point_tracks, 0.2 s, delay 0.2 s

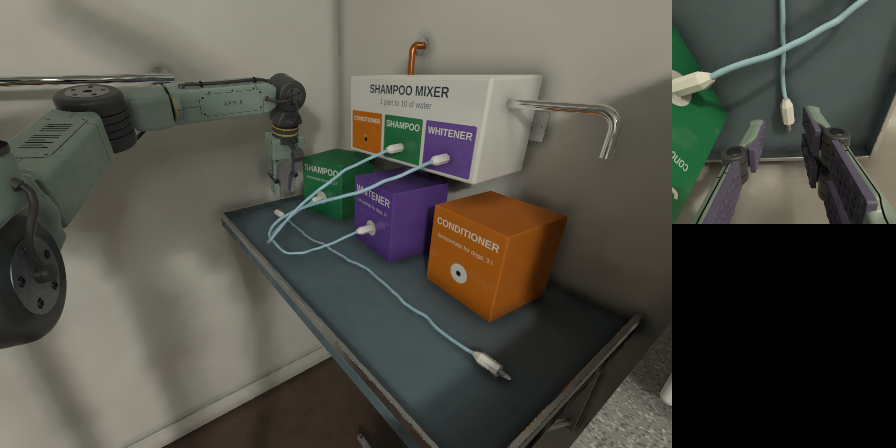R -141 -102 878, -12 78 61, -85 23 -47, 33. Base. Camera 382, -2 -90 -43
0: (283.8, 143.8, 0.805)
1: (291.7, 183.5, 0.891)
2: (273.6, 187.0, 0.866)
base: (0.000, 0.000, 0.000)

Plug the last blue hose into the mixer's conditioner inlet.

0: (282.9, 157.6, 0.829)
1: (289.6, 194.9, 0.915)
2: (272.6, 199.2, 0.887)
